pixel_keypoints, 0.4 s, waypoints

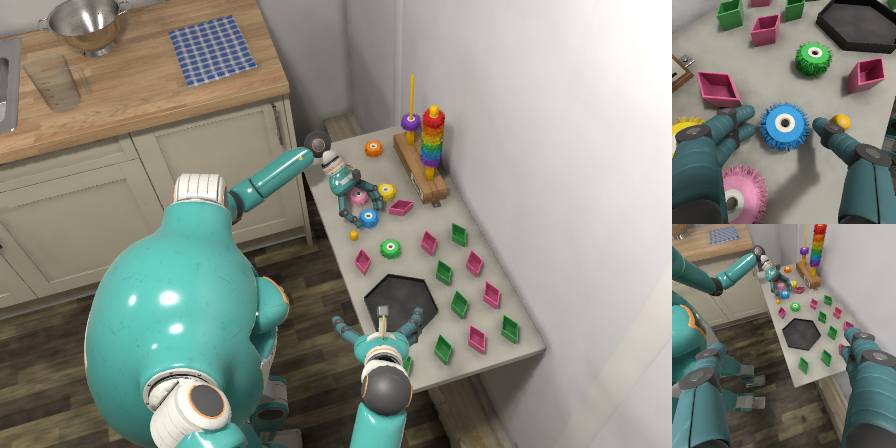R 77 176 1117, 1 -28 96, 100 -4 -2, 126, tips 0 -75 146, 12 74 147, -12 74 147. L 87 -28 1697, 58 79 20, -68 60 -42, 64, tips 0 41 145, 12 -40 146, -12 -40 146. Base. Camera 1349, -7 -62 -78

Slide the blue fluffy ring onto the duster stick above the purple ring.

R545690500 L505435505522498506539476502t500492500i500508500m500508500 B500500500
